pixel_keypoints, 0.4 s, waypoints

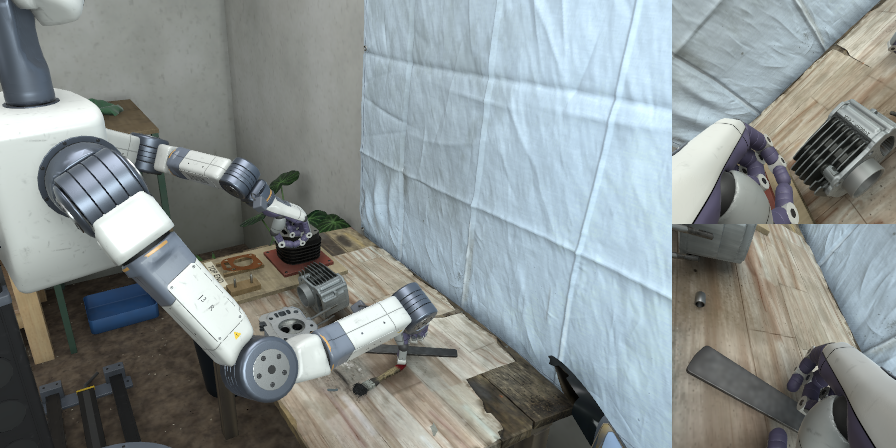R 143 279 1199, 1 89 46, 14 -46 88, 24, tips 16 20 106, 17 74 108, 6 44 75, -10 40 66, -22 39 60. L -103 57 1328, 4 89 45, -94 20 -29, 0, tips 17 -39 106, 20 -51 108, 7 -44 68, -10 -41 61, -21 -40 55. Base. Camera 764, 0 -91 -42

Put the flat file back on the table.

R566625503564703500564681505t500500499m500500500r500500500l500500500 L453467500452535499462532501t500499499i499502499m500500500r500500500l500500500
